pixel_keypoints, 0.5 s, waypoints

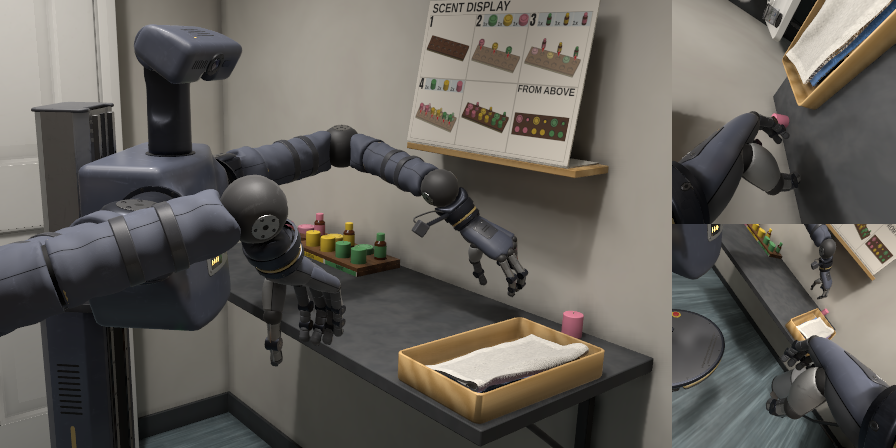R -54 150 938, -2 97 24, 48 -20 85, 62, tips 15 9 125, 21 85 125, 4 85 126, -13 86 122, -27 88 109. L 318 117 1464, 26 82 50, -72 -18 67, 54, tips 15 -12 124, 24 -81 125, 6 -81 125, -10 -40 66, -21 -39 60. Base. Camera 1342, 1 -97 -24

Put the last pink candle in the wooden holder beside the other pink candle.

R457540500438694498474659502t500500500i500500500m500500500r500500500l500500500 L716539464711608466744623461t500499500i500501500m500500500r500500500l500500500 B500500500
